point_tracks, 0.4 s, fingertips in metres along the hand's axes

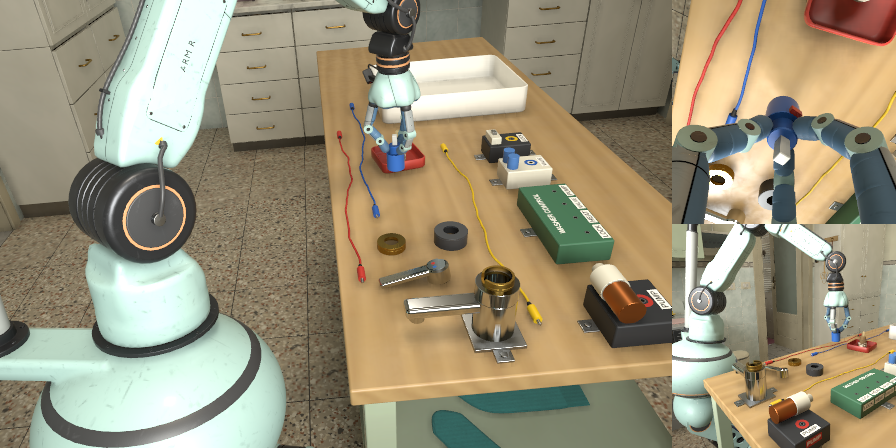R 116 -153 1068, 9 83 55, 100 -6 -8, 18, tips 0 -19 146, 14 8 145, -14 8 145. Base. Camera 562, -7 -84 -54
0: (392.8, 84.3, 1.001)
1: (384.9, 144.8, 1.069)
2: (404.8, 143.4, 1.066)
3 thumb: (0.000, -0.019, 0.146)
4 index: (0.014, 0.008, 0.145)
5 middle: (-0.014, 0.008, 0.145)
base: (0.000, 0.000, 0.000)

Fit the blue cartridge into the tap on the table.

0: (389.0, 43.5, 0.936)
1: (391.5, 108.7, 1.009)
2: (403.0, 104.6, 1.012)
3 thumb: (0.000, -0.004, 0.139)
4 index: (-0.004, -0.003, 0.134)
5 middle: (0.003, -0.002, 0.135)
